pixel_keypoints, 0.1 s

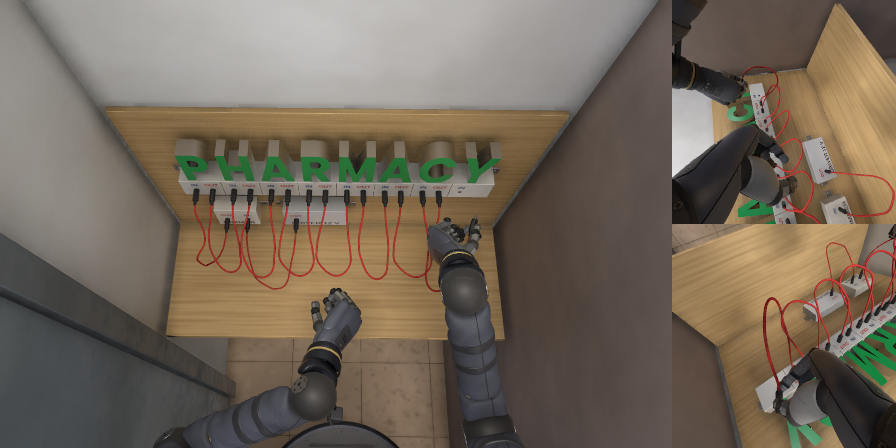R 254 13 1014, 63 -52 58, -69 -4 73, 2, tips 13 34 124, 16 56 126, 6 45 63, -10 43 56, -22 41 51. L -20 149 1014, -41 -44 80, -87 45 -20, 10, tips 15 -29 125, 16 -65 125, 6 -43 74, -10 -41 66, -21 -39 60. Base. Camera 1287, 0 -39 -92

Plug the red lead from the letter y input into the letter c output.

R603562503634507511626507506t502511497i502490497m500500500r500500500l501500501 L517671500481621500497608501t500500500i500500500m500500500r500500500l500500500 B500500500
